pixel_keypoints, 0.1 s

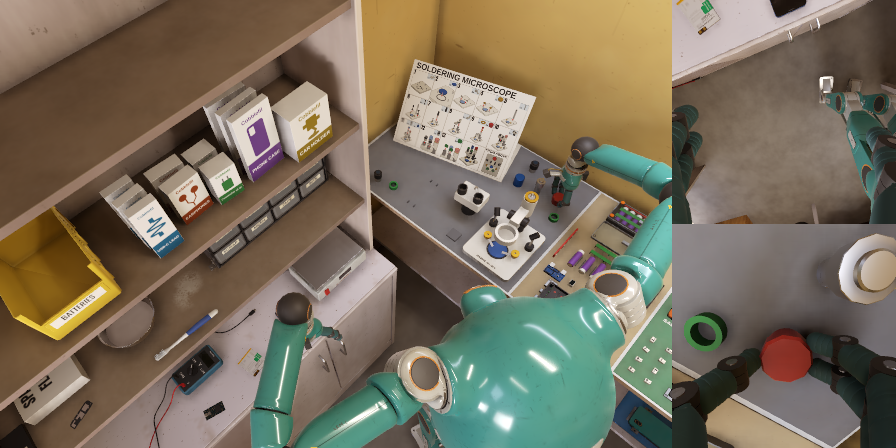R 729 -87 1558, 8 54 84, 12 -84 53, 34, tips 0 -25 145, 12 25 146, -12 26 146. L -65 304 1181, 9 54 83, 94 -33 11, 126, tips 0 75 145, 12 -74 147, -12 -74 147. Base. Camera 1350, -9 -54 -84

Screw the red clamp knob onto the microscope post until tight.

R733424499722466501720451496t500517494i500486496m500486496
